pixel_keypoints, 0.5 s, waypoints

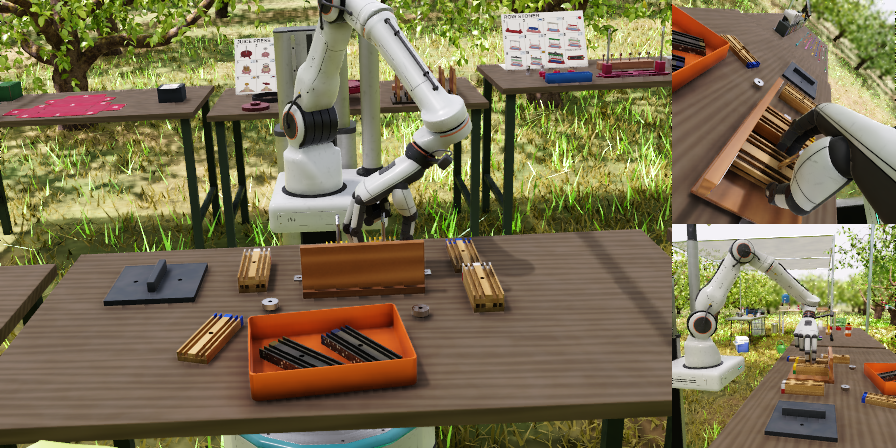R 95 49 1625, 4 94 34, -100 3 3, 50, tips 21 28 177, 33 99 178, 9 100 178, -15 61 79, -31 59 72. Base. Camera 667, -5 -94 -34

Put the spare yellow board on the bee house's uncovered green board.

R544454501564536501527538501t500497500i500503500m500503500r500500500l501500500 B500500500
